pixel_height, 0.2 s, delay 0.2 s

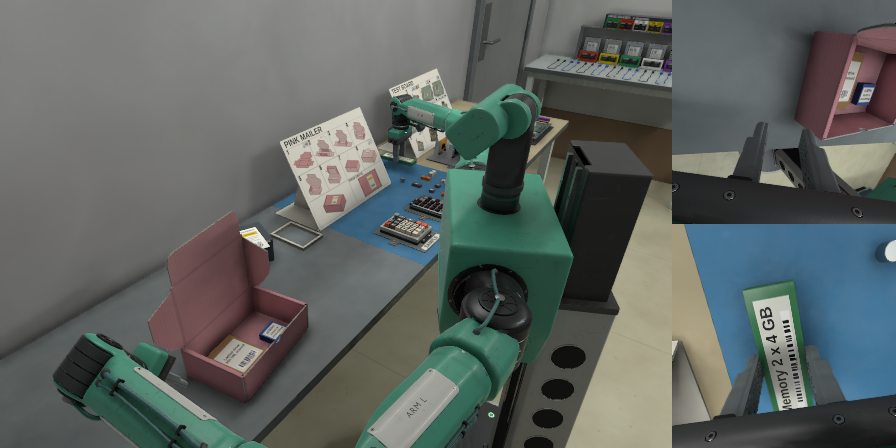R 244 768 1776, 0 100 -1, -56 0 -83, 40. L -283 684 566, 25 84 48, 38 -54 75, 30. Base. Camera 812, 0 52 86, 100 0 0

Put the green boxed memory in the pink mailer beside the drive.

R402144116500486500498 L172393128500500500500 B500500500
